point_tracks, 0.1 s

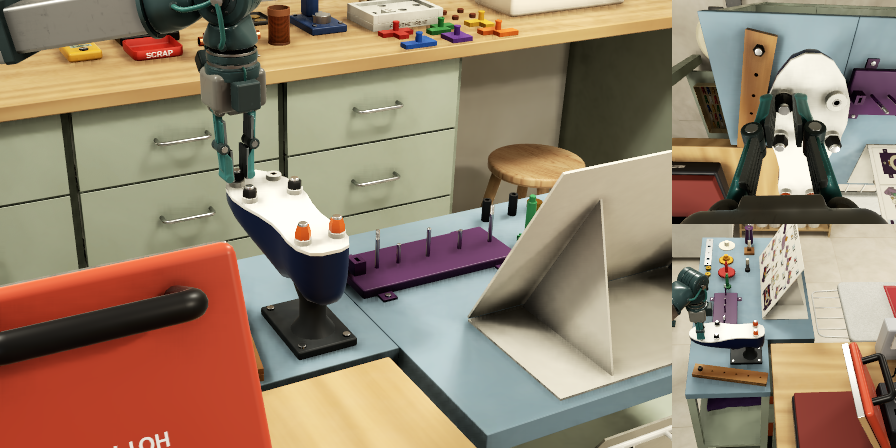R -129 -74 1280, -1 90 44, 86 -22 46, 16. Base. Camera 667, 1 -90 -44
0: (231.9, 77.4, 1.228)
1: (223.0, 168.9, 1.272)
2: (248.0, 163.6, 1.288)
base: (0.000, 0.000, 0.000)

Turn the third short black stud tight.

0: (231.8, 77.4, 1.228)
1: (228.5, 167.7, 1.276)
2: (242.5, 164.8, 1.285)
